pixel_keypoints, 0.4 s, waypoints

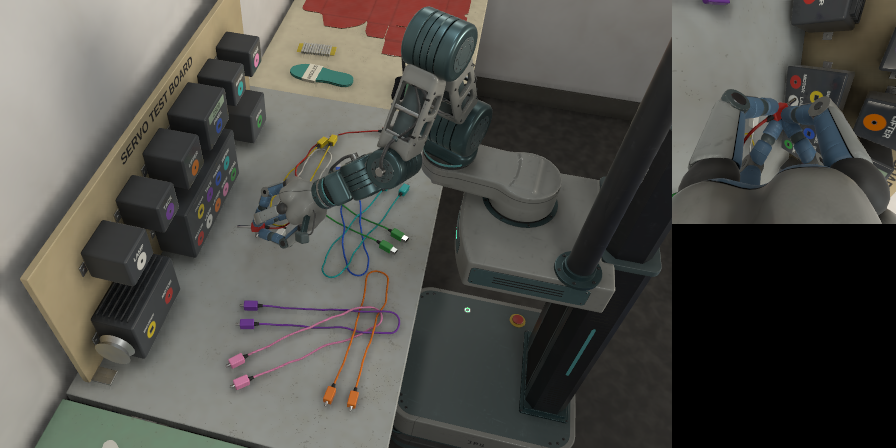R -153 -5 1314, -78 31 54, -33 -94 7, 12, tips 0 -23 156, 8 0 152, 0 8 152, -14 0 154. Base. Camera 1932, 1 -65 -76

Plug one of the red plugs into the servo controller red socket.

R449502517405523516403509515t501535475i462500463m500462463r537495469 B500500500
